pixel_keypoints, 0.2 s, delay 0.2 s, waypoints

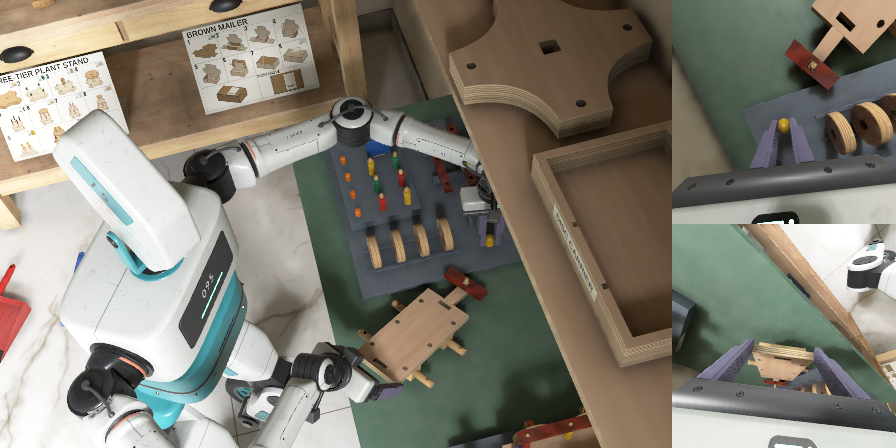R 75 294 1630, 45 15 88, -74 -50 46, 110. L 341 32 1817, 10 59 80, -99 9 6, 21. Base. Camera 1587, -12 -57 -81

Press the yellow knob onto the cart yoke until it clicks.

R511718500559744501514692498 L649480484637533483650533484 B500500500
